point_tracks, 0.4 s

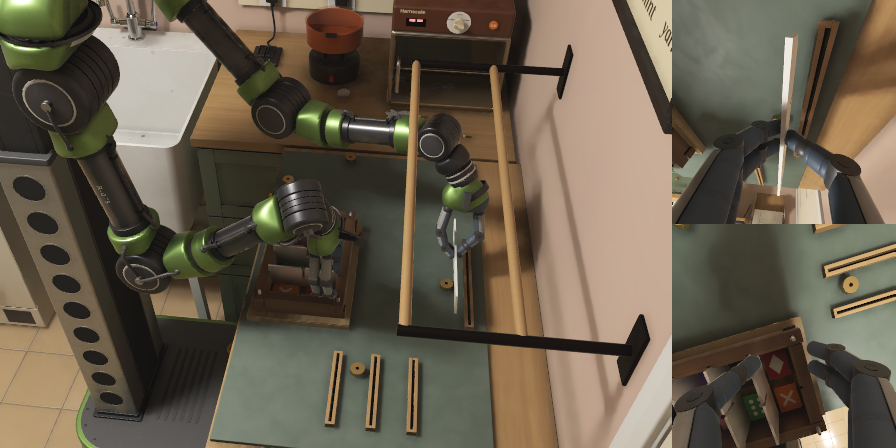R -8 103 1315, 11 78 62, -30 62 -73, 51, tips 0 -35 145, 12 33 147, -12 33 147. L 242 52 1406, -11 93 36, 99 14 -7, 0, tips 0 8 145, 12 -7 147, -12 -7 146. Base. Camera 1091, 1 -72 -69
0: (323.2, 228.7, 1.240)
1: (336.3, 265.4, 1.340)
2: (324.8, 290.7, 1.289)
3: (0.000, -0.035, 0.145)
4: (0.012, 0.033, 0.147)
5: (-0.012, 0.033, 0.147)
10: (465.2, 192.5, 1.363)
11: (459.8, 249.4, 1.405)
12: (449.9, 247.9, 1.407)
13: (0.000, 0.008, 0.145)
14: (0.012, -0.007, 0.147)
15: (-0.012, -0.007, 0.146)
base: (0.000, 0.000, 0.000)

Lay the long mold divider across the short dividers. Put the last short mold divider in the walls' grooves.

0: (351.1, 286.2, 1.179)
1: (359.5, 319.0, 1.282)
2: (344.2, 347.0, 1.233)
4: (0.012, 0.033, 0.146)
5: (-0.012, 0.034, 0.147)
10: (409.6, 180.5, 1.364)
11: (408.4, 239.1, 1.397)
12: (398.5, 238.0, 1.400)
13: (0.000, -0.016, 0.131)
14: (0.012, 0.016, 0.135)
15: (-0.012, 0.015, 0.134)
base: (0.000, 0.000, -0.001)
